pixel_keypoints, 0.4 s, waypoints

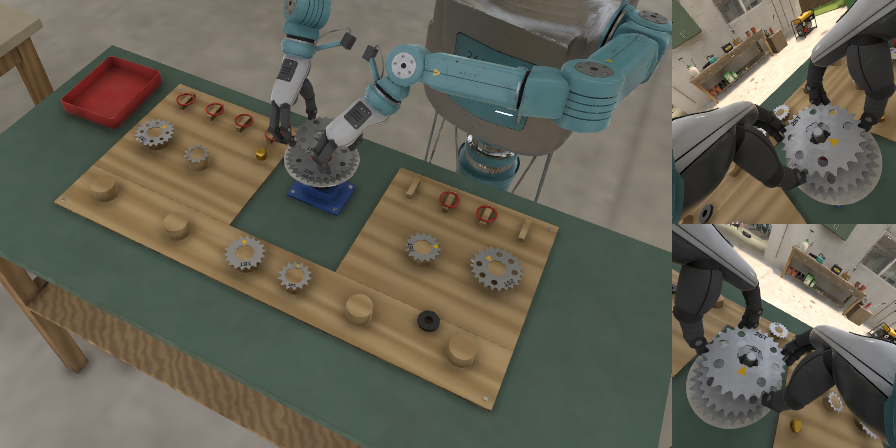R -70 -185 1172, 17 70 70, -59 64 -49, 56, tips 15 11 125, 24 83 126, 6 82 125. L 3 -130 1132, -16 46 88, 75 -52 41, 57, tips 14 -10 124, 23 -82 125, 6 -81 125. Base. Camera 960, 2 -62 -79

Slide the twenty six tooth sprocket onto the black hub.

R449289512474352510452382513t502501500i500500500m500500500 L512347514514392511486418514t501500500i500501500m500500500 B500500500
